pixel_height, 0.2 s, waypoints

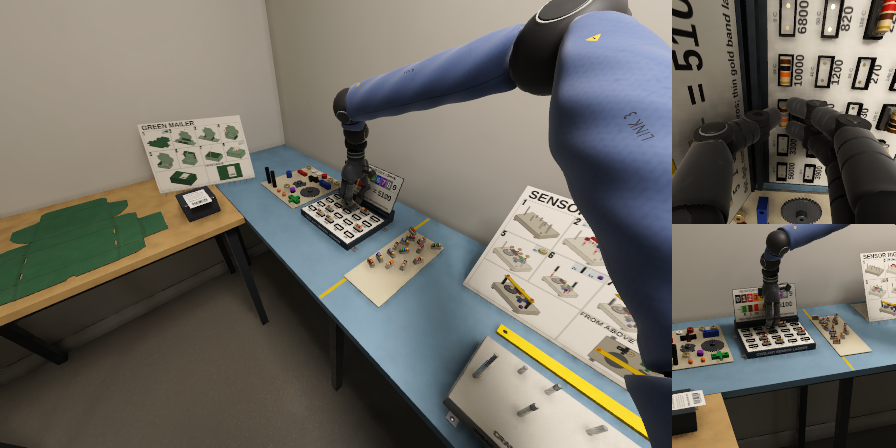R 74 481 742, 5 100 2, -77 5 -63, 4, tips 0 -14 176, 15 12 178, -15 13 177. Camera 539, 0 62 78, 100 0 0

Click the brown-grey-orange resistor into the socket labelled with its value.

R355199067500500500503t500498500i500503500m500503500
